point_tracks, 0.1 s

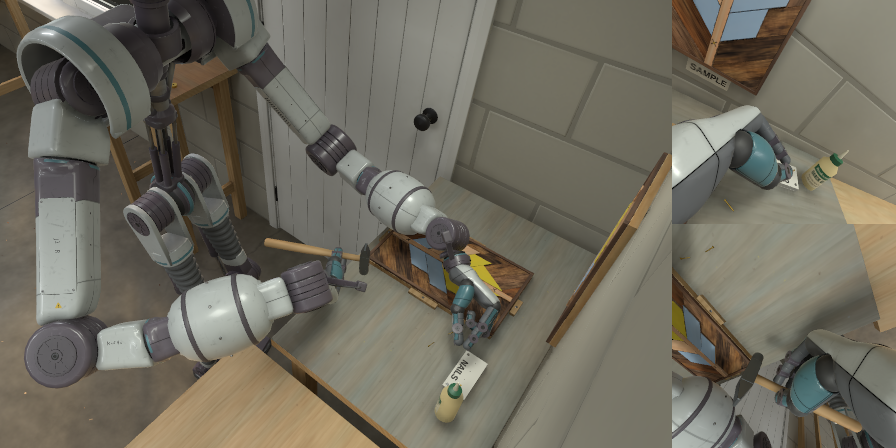R 3 82 1174, 23 -59 78, -12 77 62, 6, tips 21 44 153, 35 69 154, 9 72 154. L 283 255 1089, -40 88 -26, -91 -35 23, 0, tips 21 -47 153, 25 -67 156, 9 -55 85. Base. Camera 1897, 3 -69 -73
0: (323.8, 293.1, 1.081)
1: (336.7, 253.7, 1.166)
2: (335.5, 261.6, 1.182)
3: (0.021, 0.044, 0.153)
4: (0.035, 0.069, 0.154)
5: (0.009, 0.072, 0.154)
10: (481.5, 289.0, 1.120)
11: (459.5, 337.0, 1.091)
12: (468.3, 340.7, 1.086)
13: (0.021, -0.047, 0.153)
14: (0.025, -0.067, 0.156)
15: (0.009, -0.055, 0.085)
base: (0.000, 0.000, 0.000)

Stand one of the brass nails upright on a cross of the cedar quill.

0: (323.8, 293.2, 1.080)
1: (336.6, 254.6, 1.167)
2: (335.6, 260.7, 1.179)
3: (0.026, 0.076, 0.140)
4: (0.030, 0.053, 0.148)
5: (0.007, 0.057, 0.146)
10: (481.4, 289.0, 1.120)
11: (449.2, 332.8, 1.096)
12: (478.6, 345.0, 1.081)
13: (0.021, -0.006, 0.156)
14: (0.022, -0.115, 0.156)
15: (0.009, -0.055, 0.091)
